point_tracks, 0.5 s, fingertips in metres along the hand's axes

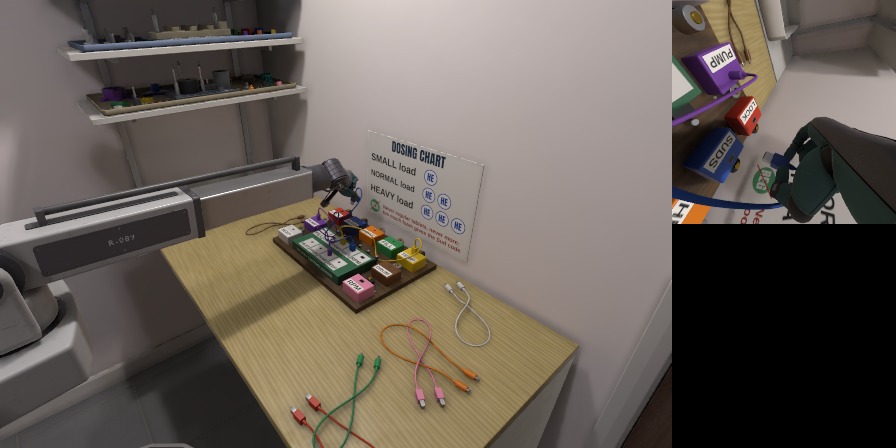R 70 -91 1271, 66 46 60, -40 -46 79, 0, tips 18 37 104, 19 61 104, 7 32 70, -7 29 64, -17 31 56. Base. Camera 693, -3 -87 -49
0: (332.3, 177.7, 1.199)
1: (356.9, 197.6, 1.263)
2: (354.3, 195.2, 1.279)
3 thumb: (0.018, 0.037, 0.104)
4 index: (0.019, 0.061, 0.104)
5 middle: (0.007, 0.032, 0.070)
6 ring: (-0.007, 0.029, 0.064)
7 little: (-0.017, 0.031, 0.056)
base: (0.000, 0.000, 0.000)

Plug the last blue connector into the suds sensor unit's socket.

0: (336.5, 192.8, 1.234)
1: (361.6, 208.8, 1.299)
2: (358.6, 206.8, 1.314)
3 thumb: (0.022, 0.067, 0.077)
4 index: (0.026, 0.032, 0.076)
6 ring: (-0.008, 0.029, 0.063)
7 little: (-0.016, 0.031, 0.057)
